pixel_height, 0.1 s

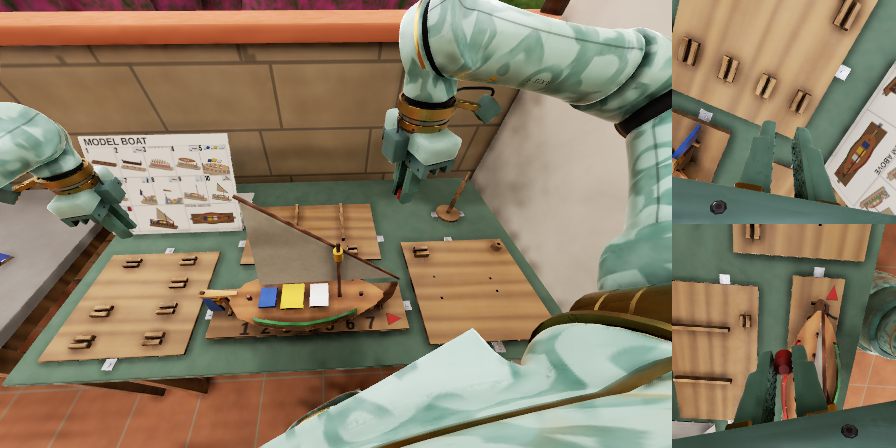R 115 254 297, 2 100 1, 33 0 -94, 15. L -451 368 310, 0 100 0, -25 0 97, 16. Base. Head -24 49. Camera 568, 0 75 66, 100 0 0

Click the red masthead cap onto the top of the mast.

R377201314500512501485 L125228200 B500500500
